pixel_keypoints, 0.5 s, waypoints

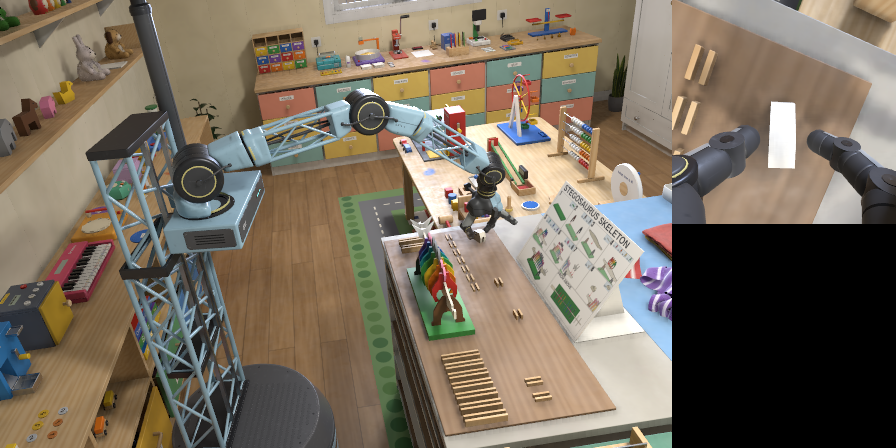R 503 23 1948, 5 71 70, 90 -33 27, 42, tips 0 -34 176, 30 123 159, 0 31 178, -30 124 157. Camera 1071, -12 -87 -48

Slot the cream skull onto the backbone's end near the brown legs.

R646472501635513501647506500t500505500i500502498m500496500r500499500
